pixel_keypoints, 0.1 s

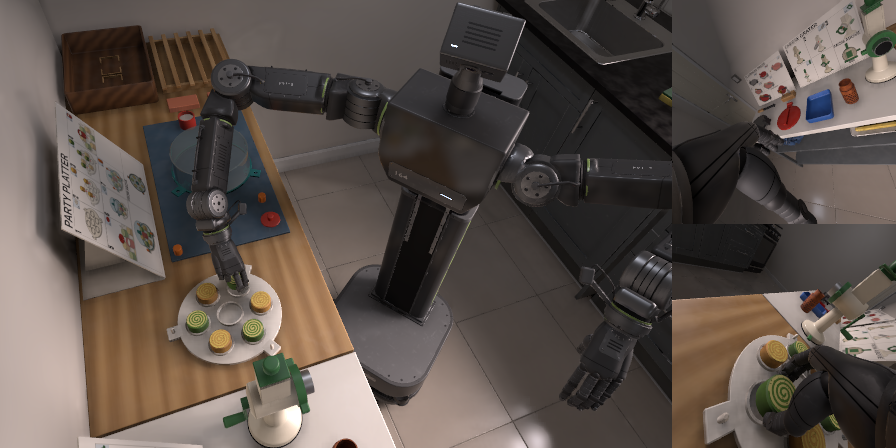R -241 129 1164, -8 62 78, 50 70 -51, 41, tips 12 12 104, 21 66 106, 6 66 105, -9 36 47, -18 35 43. L 399 249 804, -8 62 78, 52 -64 56, 81, tips 13 10 103, 18 -89 104, 3 -90 105, -11 -90 102, -24 -88 86. Base. Camera 1062, 8 -62 -78

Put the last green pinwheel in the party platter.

R397539504397571500405592506t501513498i498493499m500493499r500500500l501499501 L773674500743685500728758500 B500500500
